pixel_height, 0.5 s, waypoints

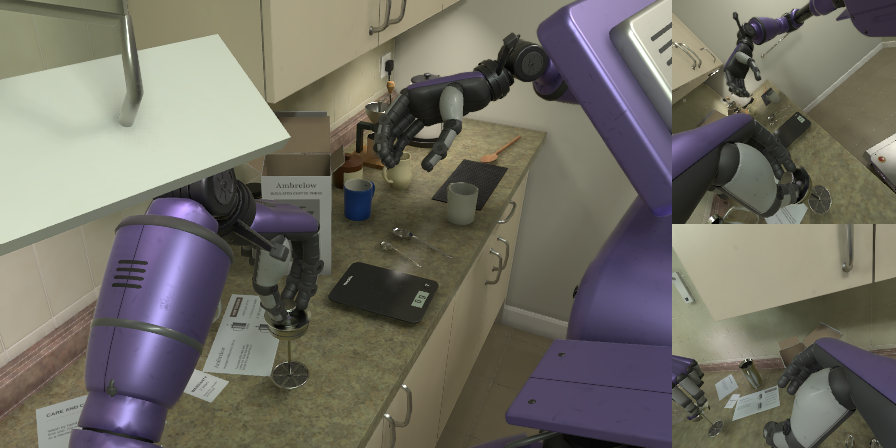R 155 545 1231, -39 62 -68, -87 0 49, 73, tips 26 32 218, 37 131 219, 7 131 219, -22 132 213, -48 136 191. L -78 655 863, 0 100 7, -52 6 -85, 21, tips 26 -58 217, 41 -104 219, 11 -105 219, -18 -74 98, -39 -73 89. Camera 875, 0 50 86, 100 -1 0

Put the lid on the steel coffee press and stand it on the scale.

R406154330500501500501t500500500i500500500m500499500r500500500l500500500 L286291240499500500485t503474492i498513495m499512495r500499499l501500500
